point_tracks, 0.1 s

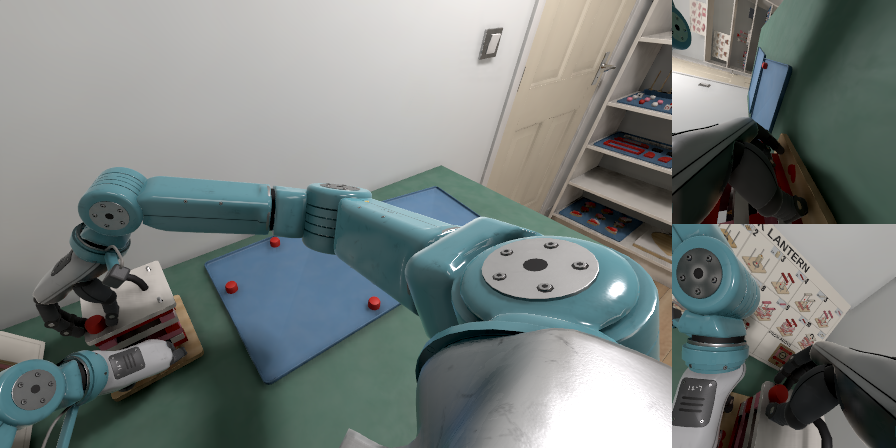R -369 150 494, 1 79 61, -97 15 -18, 27, tips 15 25 124, 24 68 125, 6 68 125. L -313 248 561, -28 43 86, -82 36 -45, 45, tips 10 -5 124, 13 -88 125, 6 -43 73. Base. Head -59 37. Camera 560, 0 -80 -60
0: (50.8, 265.0, 0.422)
1: (110.4, 318.1, 0.499)
2: (76.3, 324.4, 0.490)
3: (0.015, 0.025, 0.124)
4: (0.024, 0.068, 0.125)
5: (0.006, 0.068, 0.125)
10: (138.4, 361.9, 0.458)
11: (134.4, 376.9, 0.547)
12: (174.6, 355.7, 0.576)
13: (0.010, -0.005, 0.124)
14: (0.013, -0.088, 0.125)
15: (0.006, -0.043, 0.073)
base: (0.000, 0.000, 0.000)
head: (-1.028, 0.649)

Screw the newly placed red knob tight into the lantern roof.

0: (50.7, 263.7, 0.424)
1: (110.1, 312.2, 0.508)
2: (74.9, 328.5, 0.484)
3: (0.014, 0.026, 0.124)
10: (139.7, 365.9, 0.463)
11: (135.1, 381.4, 0.550)
12: (175.1, 360.3, 0.580)
13: (0.016, -0.005, 0.124)
14: (0.015, -0.087, 0.126)
15: (0.006, -0.043, 0.072)
head: (-1.025, 0.649)
